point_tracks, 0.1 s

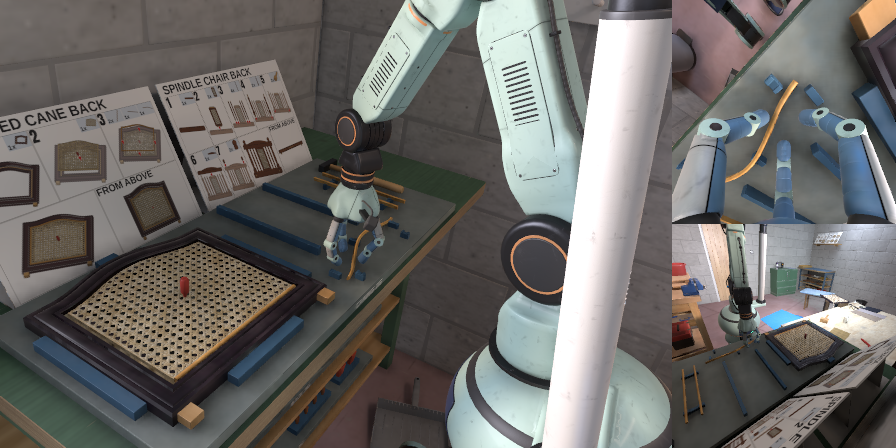R 23 58 1016, -9 87 48, -97 -19 16, 40, tips 0 -28 147, 24 14 147, -24 14 146. Base. Camera 586, 10 -87 -48
0: (353.8, 197.2, 0.958)
1: (362.2, 256.0, 1.011)
2: (332.0, 249.9, 1.020)
3: (0.000, -0.028, 0.147)
4: (0.024, 0.014, 0.147)
5: (-0.024, 0.014, 0.146)
base: (0.000, 0.000, 0.000)

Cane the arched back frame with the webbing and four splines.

0: (354.5, 197.8, 0.959)
1: (361.2, 255.8, 1.013)
2: (334.5, 250.5, 1.021)
3: (0.000, -0.022, 0.147)
4: (0.019, 0.011, 0.147)
5: (-0.020, 0.012, 0.146)
